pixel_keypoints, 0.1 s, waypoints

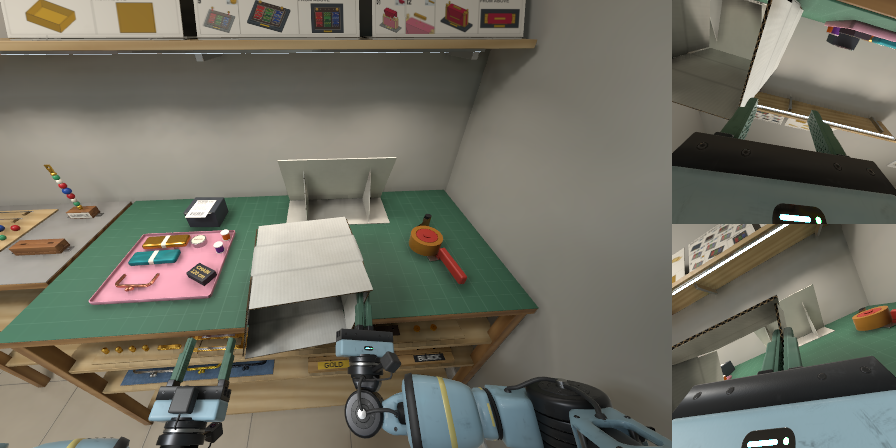R 61 167 564, 3 -85 53, 97 15 19, 3. L -253 245 500, -1 -75 67, -100 0 -1, 71. Base. Camera 625, 0 -78 -62

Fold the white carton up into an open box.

R515696496508608501514607494 L364807532355694497401691501 B500500500
